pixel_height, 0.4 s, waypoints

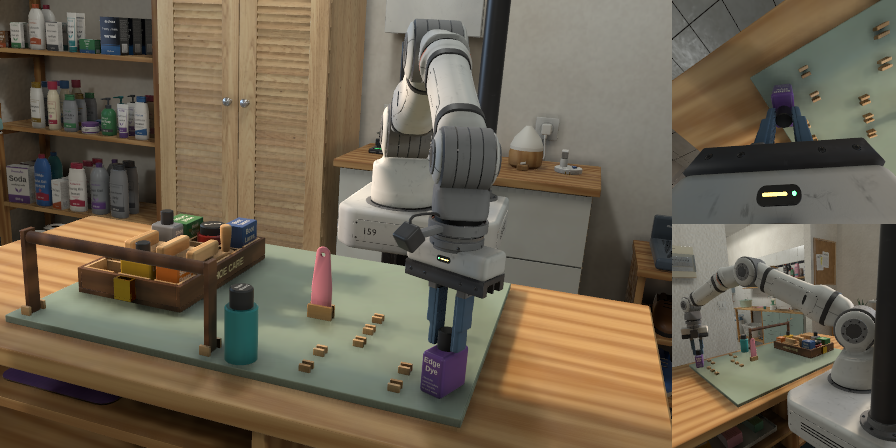R 154 357 775, 0 100 0, -73 0 69, 22. Base. Camera 440, 1 27 96, 100 -5 0

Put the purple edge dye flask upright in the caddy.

R438296131500504500495 B500500500
